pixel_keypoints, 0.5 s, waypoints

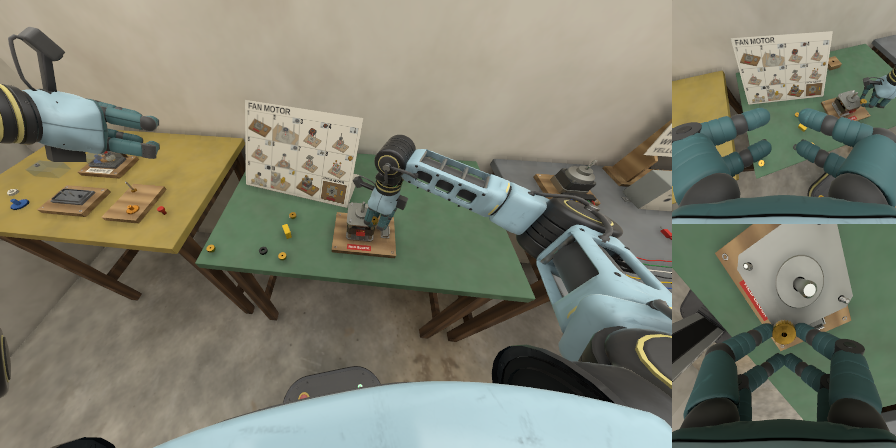R 123 -5 636, 0 61 80, 55 -66 50, 19, tips 19 -17 130, 19 18 131, -19 6 127, -19 -6 127. L -302 -153 374, 35 -24 90, 90 34 -26, 24, tips 19 20 109, 19 -20 109, -19 -20 109, -19 20 109. Base. Camera 1441, 0 -61 -79

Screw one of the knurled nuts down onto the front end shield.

R541454489531498510539501471t500504499i500493498m500505502r500495502 L211343499329367499311357499t500500500i500500500m500500500r500500500 B500500500
